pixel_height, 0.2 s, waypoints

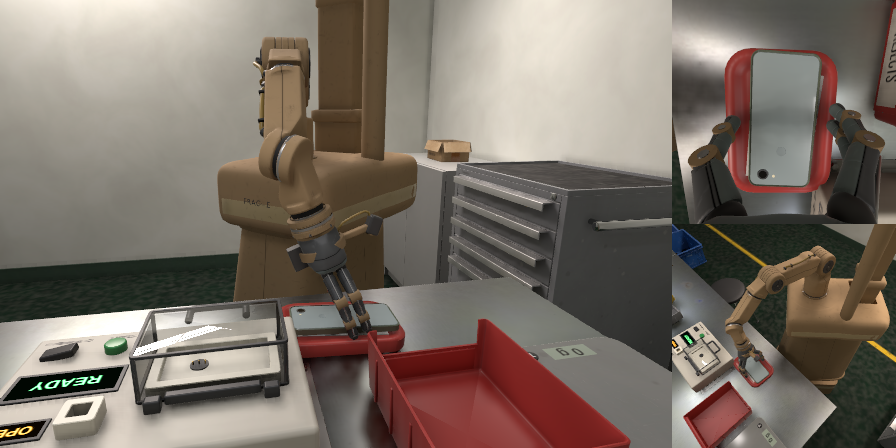R 14 271 541, 33 94 6, 28 -4 -96, 90, tips 0 -53 122, 10 52 123, -10 52 123. Camera 308, 0 26 97, 100 0 0

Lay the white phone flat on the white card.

R345308039500500500501i500500500m500501500
